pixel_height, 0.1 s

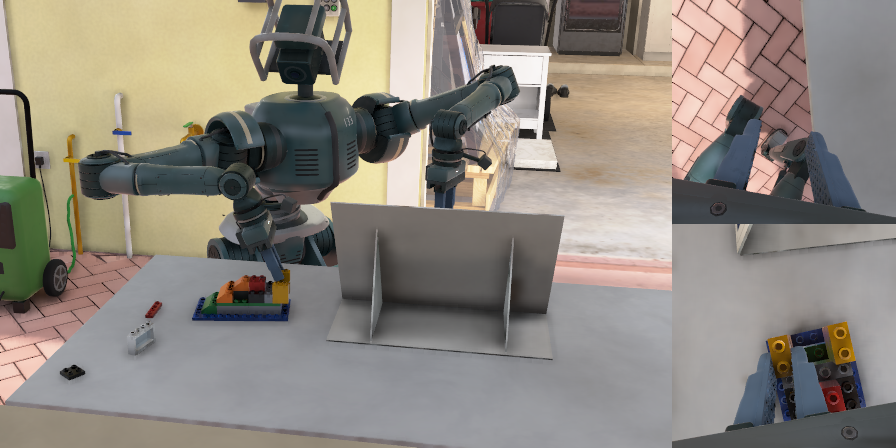R -115 661 1594, 37 93 1, -2 1 -100, 15. L 249 608 1811, -1 100 0, -51 0 -86, 40. Base. Camera 737, 0 33 94, 100 -1 0

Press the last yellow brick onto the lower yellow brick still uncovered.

R277273073500500500485 L443214129 B500500500
